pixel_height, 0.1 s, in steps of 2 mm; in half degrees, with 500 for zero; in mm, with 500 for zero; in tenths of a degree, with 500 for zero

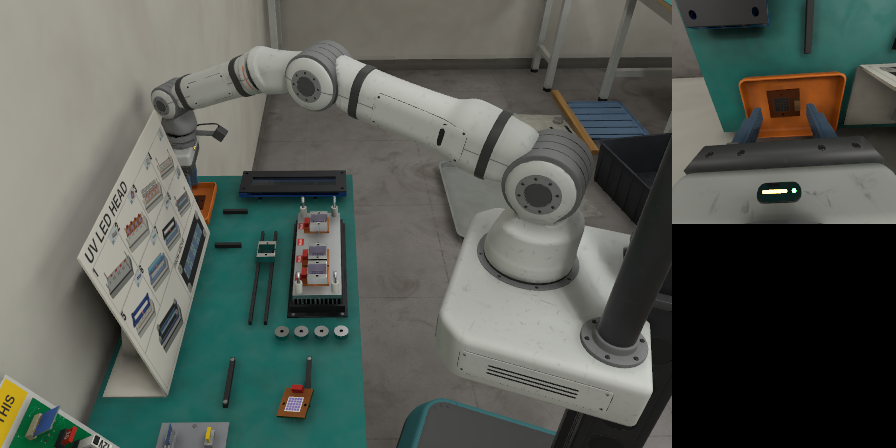R -336 755 1109, 0 100 0, 5 0 -100, 63. Base. Camera 1600, 0 61 79, 100 1 0

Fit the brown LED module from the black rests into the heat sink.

R194180434500500500500 B500500500
